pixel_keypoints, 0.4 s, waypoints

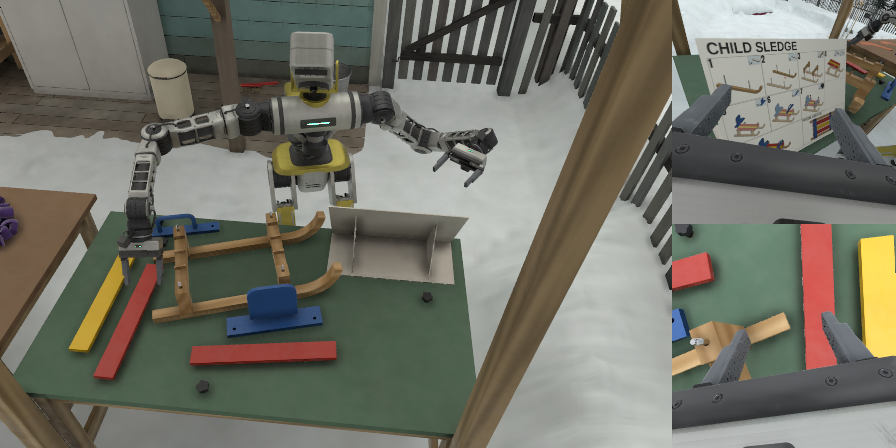R -552 161 1498, 0 98 20, -100 2 -6, 80. L 374 -158 1693, -66 63 -40, -74 -46 49, 110. Base. Camera 1318, 2 -72 -69

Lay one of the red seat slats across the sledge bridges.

R281555472297622460263617468 L634394500 B500500500
